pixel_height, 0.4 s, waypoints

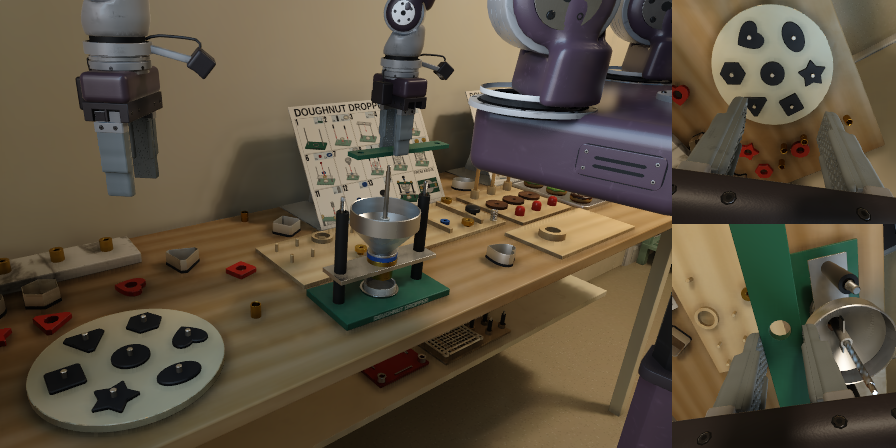R 113 223 916, 0 100 1, 52 1 -85, 32. L -233 190 586, 0 100 0, -6 0 -100, 60. Base. Camera 480, 1 38 92, 100 -3 0

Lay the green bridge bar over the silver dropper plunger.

R386135291499498500489 L133175290500500500500 B500500500
